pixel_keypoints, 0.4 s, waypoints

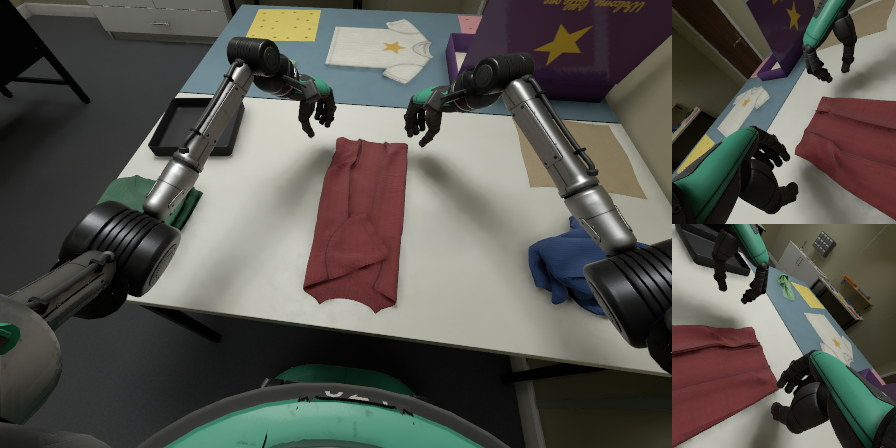R 181 -193 628, 0 51 86, -47 -76 45, 20, tips 15 29 124, 21 65 125, 4 65 125, -13 65 122, -28 67 110. L -39 -218 640, 3 51 86, -66 65 -36, 31, tips 15 -24 124, 21 -70 125, 4 -70 125, -12 -71 122, -28 -72 109. Base. Head 6 51. Camera 1296, -1 -54 -84

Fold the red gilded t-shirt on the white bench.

R595293506585378502573358507t500496500i500503500m500503500r500503500l500504500 L479277503476363503491345503t500500500i500500500l500500500
